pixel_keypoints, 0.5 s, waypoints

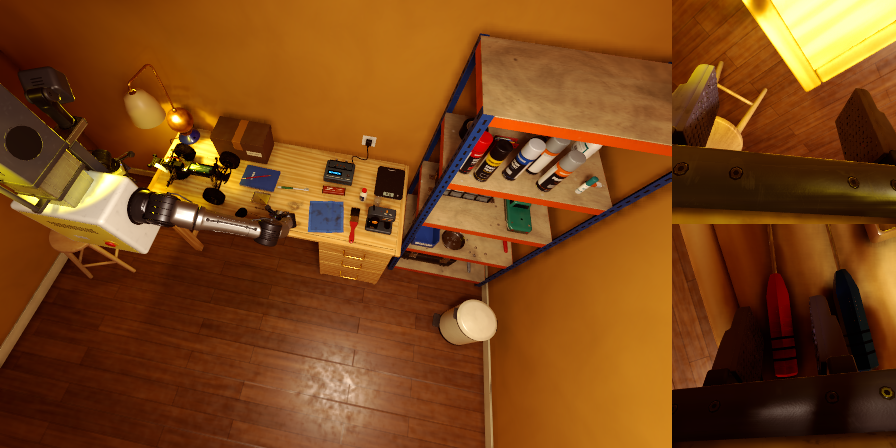R -362 -24 1681, -69 -5 72, 38 -87 31, 39. L -1090 -254 1601, 11 30 95, 56 77 -31, 94. Base. Camera 2287, 3 -44 -90

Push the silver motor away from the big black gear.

R445487474431493476436479476 L278408501299433504293415498
